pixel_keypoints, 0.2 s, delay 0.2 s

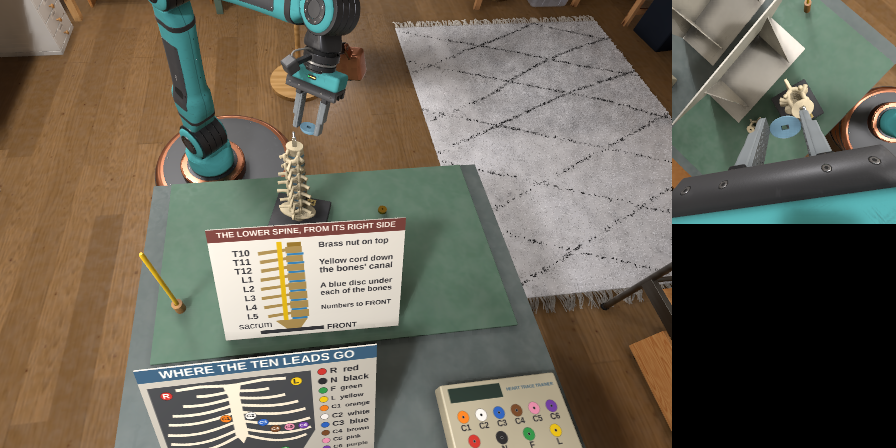R -59 -209 851, -22 78 59, -87 -43 23, 40. Base. Camera 989, 4 -53 -84

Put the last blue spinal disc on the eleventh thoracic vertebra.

R459260504468353502443347490 B500500500
